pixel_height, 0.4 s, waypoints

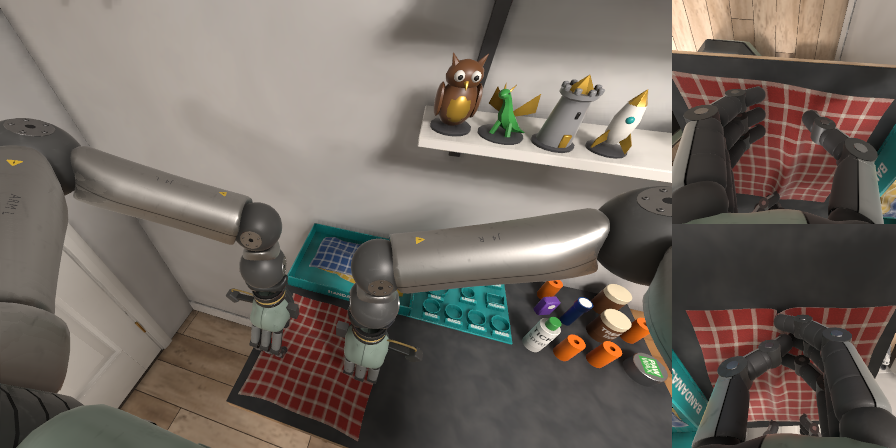R 57 620 233, 0 100 -1, -30 -1 -95, 0, tips 0 0 141, 23 0 143, 0 11 148, -23 -1 143. L -125 620 296, -1 100 -3, 31 4 95, 39, tips 0 29 145, 23 -28 147, 0 -27 147, -23 -27 147. Base. Camera 650, 0 69 72, 100 0 0

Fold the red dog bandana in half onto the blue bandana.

R362362030t500507496i500499500m500486495r500499500 L279334023500500500501t500500500i500500500m500500500r500500500 B500500500
